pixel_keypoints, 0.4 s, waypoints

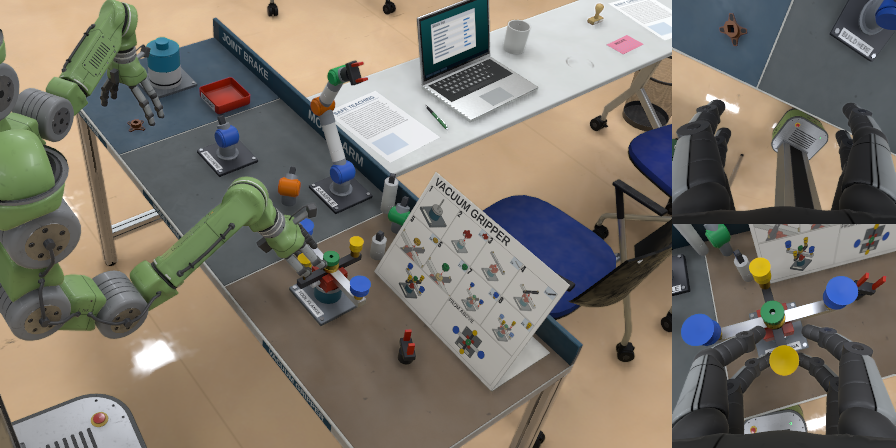R -55 74 1694, 47 47 75, 37 67 -65, 40, tips 18 -28 147, 18 28 147, -18 19 146, -18 -19 146. L -515 -294 1995, -5 71 71, 88 37 -31, 126, tips 18 74 147, 18 -74 147, -18 -74 147, -18 74 147. Base. Camera 1400, 7 -72 -70

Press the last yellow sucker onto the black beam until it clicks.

R445517505470542504479568506t500500500i500500500m500482493r500518493 L290266500 B500500500
